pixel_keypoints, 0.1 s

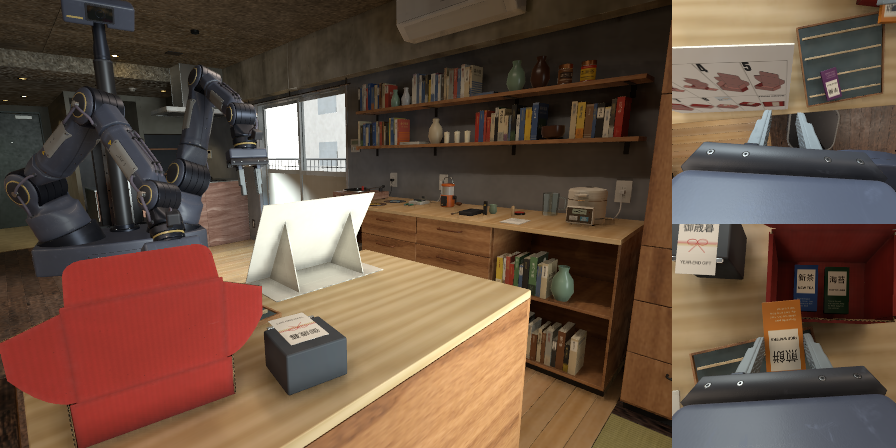R -314 150 772, 31 93 -19, -78 13 -62, 55. L -248 -98 1101, 13 99 1, -85 12 -52, 35. Base. Camera 1206, -2 -98 -19

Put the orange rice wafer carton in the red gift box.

R330537418361621409323635414 L410388499 B500500500
